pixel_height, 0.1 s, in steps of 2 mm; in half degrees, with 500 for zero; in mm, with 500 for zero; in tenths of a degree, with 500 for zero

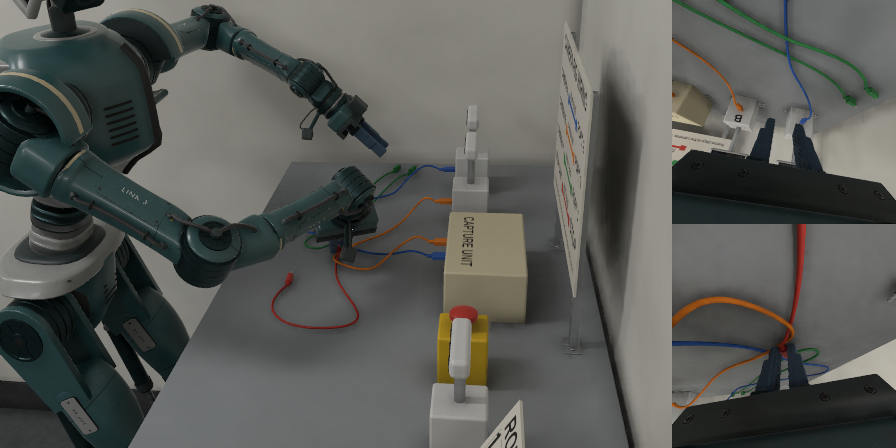R -29 719 1413, -15 80 59, -96 2 -27, 11. L 64 621 1664, 71 69 -13, 17 0 98, 26. Base. Camera 1587, -2 43 90, 100 5 0

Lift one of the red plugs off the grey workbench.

R337244434500500500489 L380146483 B500500500
